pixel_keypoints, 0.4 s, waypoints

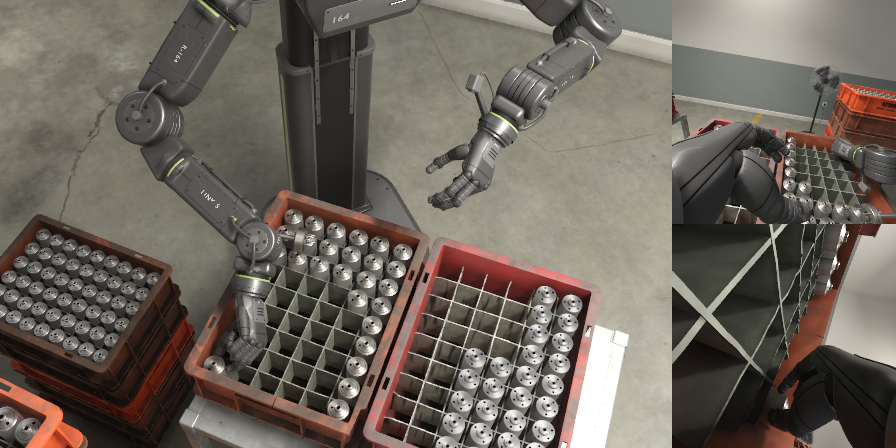R -184 225 1189, -69 71 15, 61 67 -42, 9, tips 10 24 104, 13 56 105, 5 37 62, -9 34 55, -18 33 50. L 158 -63 1144, -76 41 50, -3 -80 61, 54, tips 12 -6 104, 20 -72 105, 6 -72 105, -8 -33 55, -18 -33 50. Camera 1192, 0 -58 -82

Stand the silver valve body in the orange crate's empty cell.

R439622501387689501395706503t502500500i500500500m500500500r500500500l500500500 L662388501594412502599468499t500500500i500500500m500500500l500500500
